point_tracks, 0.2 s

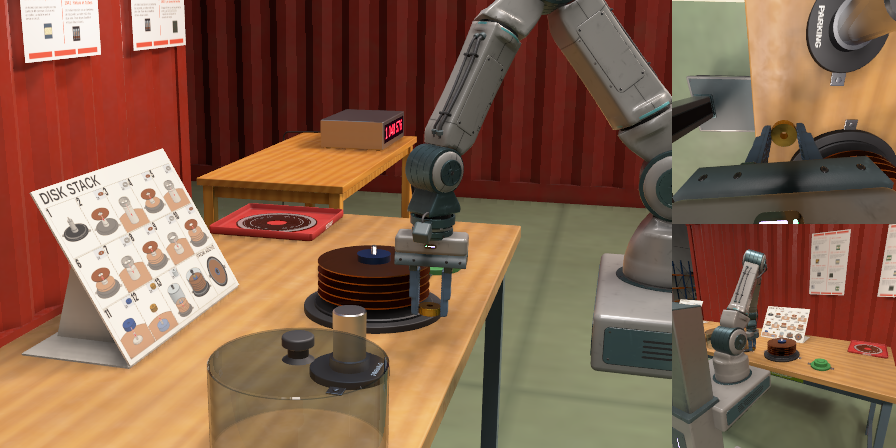R 149 132 1452, -1 97 25, -98 -6 19, 35. Base. Camera 547, 0 -97 -24
0: (431.3, 233.1, 1.422)
1: (446.0, 307.2, 1.447)
2: (411.5, 304.7, 1.457)
base: (0.000, 0.000, 0.000)

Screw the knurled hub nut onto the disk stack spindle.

0: (427.1, 196.1, 1.419)
1: (439.4, 270.6, 1.445)
2: (411.2, 269.2, 1.453)
